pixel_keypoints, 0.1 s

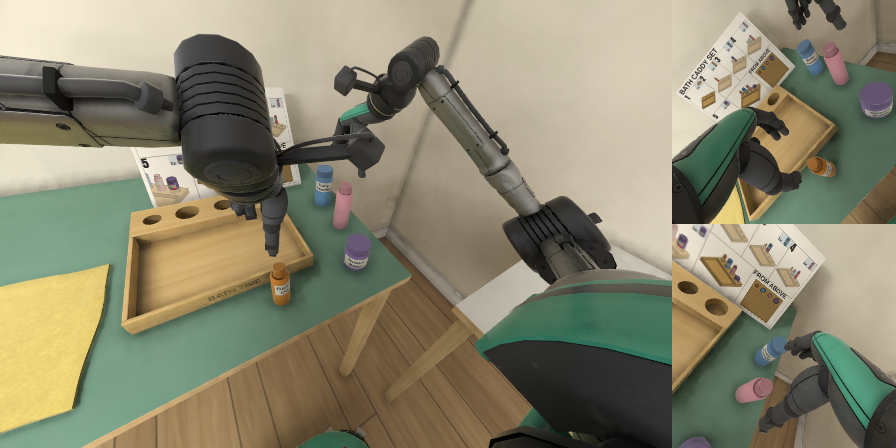R 27 -146 509, -11 74 66, -48 -62 62, 96, tips 15 -12 123, 21 106 124, 4 106 125, -13 107 122, -28 104 102. L -97 12 341, -12 75 66, 23 66 -71, 56, tips 15 -14 124, 24 -84 126, 6 -86 125, -10 -41 65, -21 -39 58. Base. Head -31 31. Camera 426, 11 -75 -66

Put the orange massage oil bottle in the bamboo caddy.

R520316500525421500499387500 L438447586442572563443513571t500507500i500497500m500500500r500500501l500500502 B500500500
